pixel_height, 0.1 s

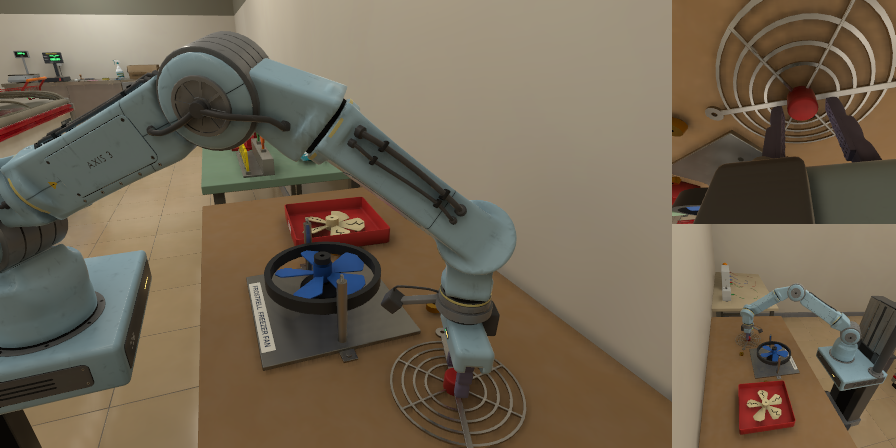R 161 399 408, 0 100 1, -8 1 -100, 42. Base. Camera 429, -1 41 91, 100 2 0

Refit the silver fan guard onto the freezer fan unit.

R453365022500500500481 B500500500
